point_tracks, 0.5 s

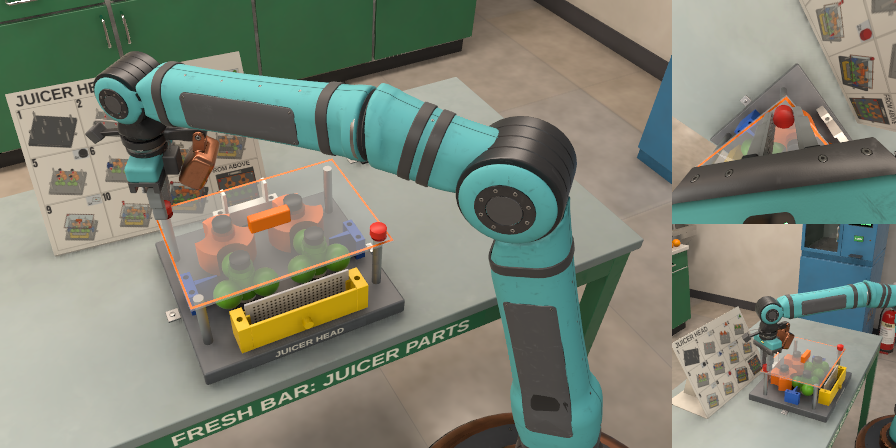R -288 -31 1101, 1 73 69, 3 -69 73, 27. Base. Camera 884, -1 -73 -68
0: (146.7, 145.9, 1.019)
1: (158.5, 213.8, 1.084)
2: (164.7, 195.1, 1.118)
base: (0.000, 0.000, 0.000)

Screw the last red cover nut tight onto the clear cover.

0: (146.6, 145.5, 1.019)
1: (175.1, 211.1, 1.088)
2: (148.2, 197.2, 1.114)
